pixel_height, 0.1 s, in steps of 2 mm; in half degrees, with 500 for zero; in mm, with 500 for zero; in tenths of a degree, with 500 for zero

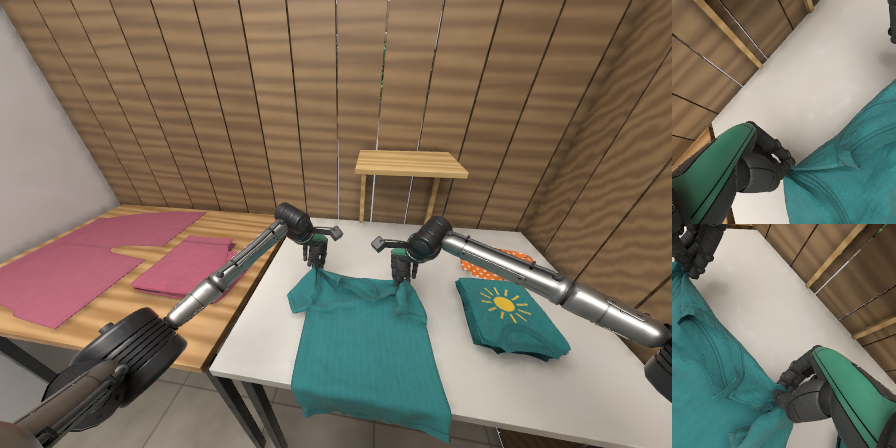R 165 467 434, 0 99 -14, -6 14 99, 0, tips 19 44 122, 19 60 126, 4 55 126, -13 49 121, -28 51 109. L -62 466 498, -6 99 -13, -36 -14 -92, 0, tips 16 -53 121, 23 -57 127, 1 -49 127, -12 -47 122, -27 -49 109. Base. Camera 1342, -1 54 84, 100 2 0

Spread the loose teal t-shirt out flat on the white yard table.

R398280437t501531482i500476489m500489494r500500500 L317265438t505473482i496528487m504513493l500500500 B533500500
